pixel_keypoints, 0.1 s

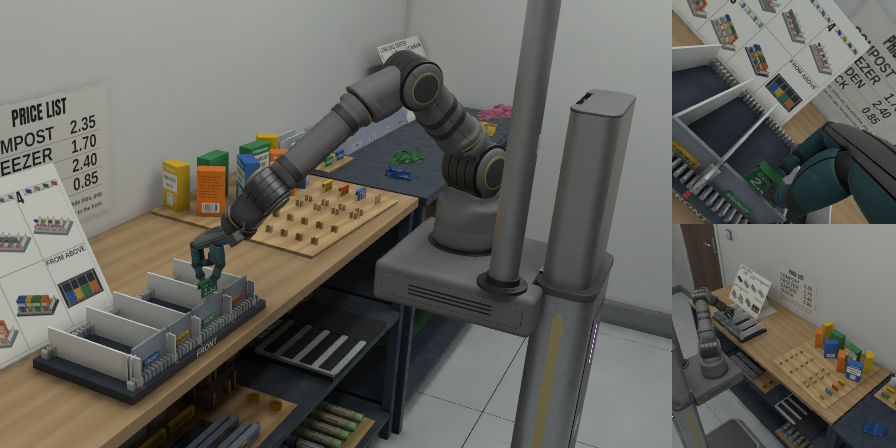R -228 99 1459, -8 93 36, -89 -23 40, 0, tips 13 30 104, 13 47 105, 5 38 52. Base. Camera 757, 6 -93 -36

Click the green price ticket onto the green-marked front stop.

R375493501377588502370585501t501508497i501492497m500500500 B500500500
